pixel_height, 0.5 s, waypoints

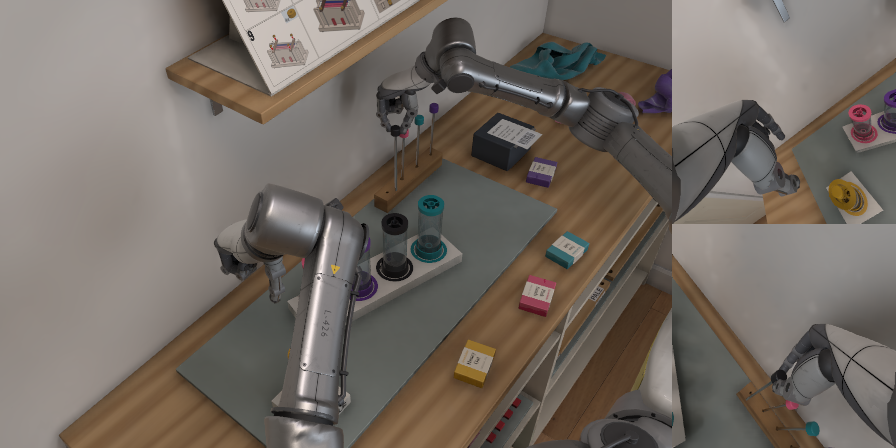R 80 833 1160, 0 100 1, -94 0 34, 4, tips 16 37 134, 17 67 135, 7 48 69, -11 46 61. L -162 740 656, 0 100 0, 71 0 -70, 41, tips 12 -12 134, 16 -90 136, 7 -47 80, -11 -43 71. Base. Camera 1084, -4 69 72, 100 6 0

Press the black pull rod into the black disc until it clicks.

R439133277499500499496t505540480i508461479m500500499r500501500 L259278345500500500501t500500500i499500500m499500499r500500500 B500500500
